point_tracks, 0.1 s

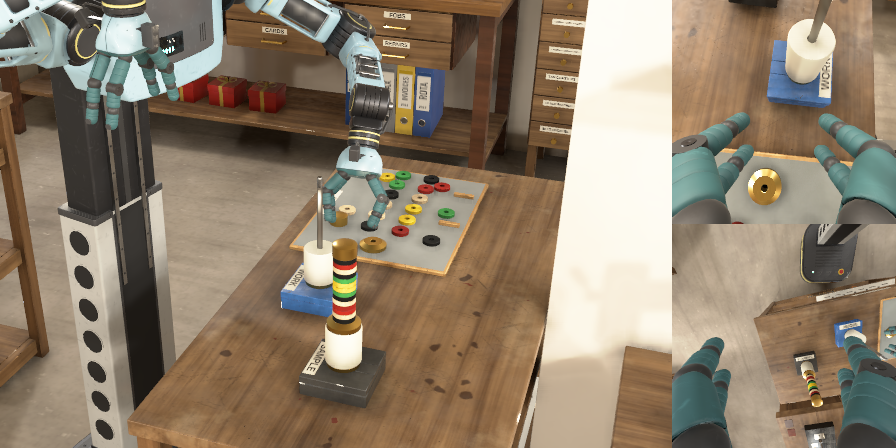R -291 -174 1385, -1 88 47, 52 -40 76, 112, tips 19 -66 131, 19 66 131, -19 66 131, -19 -66 131. L 30 -11 1808, -15 99 -4, -97 -14 19, 66, tips 18 41 131, 19 -41 131, -19 -40 131, -19 40 131. Base. Camera 953, 1 -88 -47
0: (124.7, 20.2, 1.329)
1: (100.5, 116.6, 1.336)
2: (162.6, 88.6, 1.435)
3: (0.019, -0.066, 0.131)
4: (0.019, 0.066, 0.131)
5: (-0.019, 0.066, 0.131)
6: (-0.019, -0.066, 0.131)
10: (360.4, 154.1, 1.813)
11: (328.8, 213.9, 1.816)
12: (373.3, 220.2, 1.800)
13: (0.018, 0.041, 0.131)
14: (0.019, -0.041, 0.131)
15: (-0.019, -0.040, 0.131)
16: (-0.019, 0.040, 0.131)
base: (0.000, 0.000, 0.000)

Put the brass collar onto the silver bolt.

0: (125.0, 20.1, 1.329)
1: (100.7, 116.4, 1.336)
2: (162.8, 88.6, 1.435)
10: (366.3, 154.8, 1.819)
11: (337.5, 214.4, 1.845)
12: (381.8, 220.2, 1.831)
15: (-0.019, -0.041, 0.131)
16: (-0.019, 0.041, 0.131)
